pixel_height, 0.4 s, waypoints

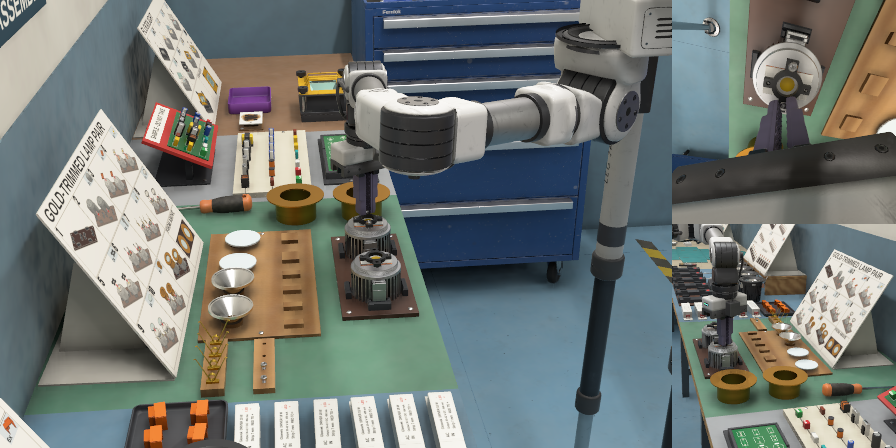R 36 653 1432, -1 100 0, -87 0 -49, 8. Base. Camera 741, -1 43 90, 100 2 0

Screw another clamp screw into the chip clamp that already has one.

R365207084500523499492 B499500500
